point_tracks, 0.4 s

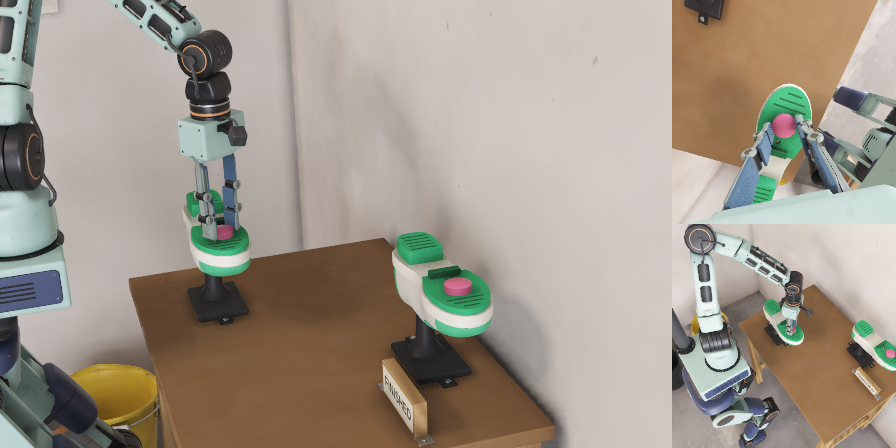R -190 -4 1841, 5 92 38, -63 32 -71, 38. Camera 876, -5 -93 -37
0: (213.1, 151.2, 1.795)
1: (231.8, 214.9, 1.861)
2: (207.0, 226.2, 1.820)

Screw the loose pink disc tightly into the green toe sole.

0: (213.1, 150.2, 1.796)
1: (234.3, 219.0, 1.840)
2: (205.0, 220.3, 1.842)
